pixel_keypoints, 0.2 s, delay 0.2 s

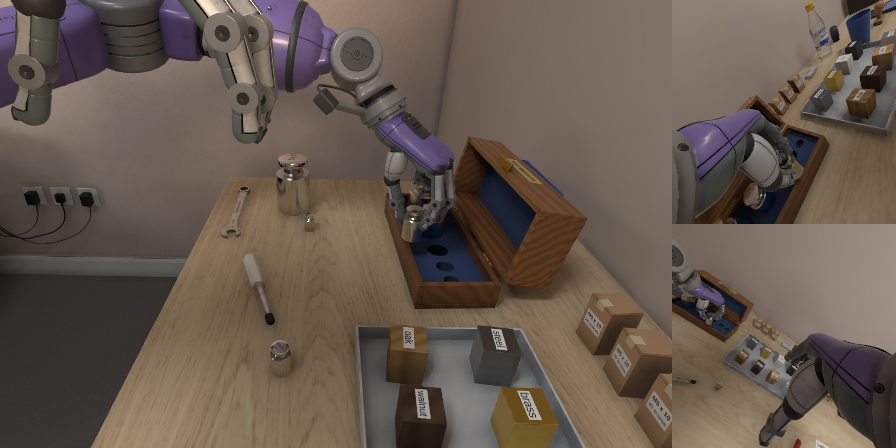R -103 -63 226, -3 86 50, 100 2 2, 96, tips 15 -12 123, 21 106 124, 4 106 125, -13 107 122. L 110 -11 592, 1 88 47, -87 -23 45, 20, tips 15 -27 124, 24 -63 125, 6 -62 125, -10 -43 56. Camera 380, 3 -86 -50

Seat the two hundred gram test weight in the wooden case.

R247059499198318500416328500 L614378558596493548612498560t502480494i498510496m500508496r500501501
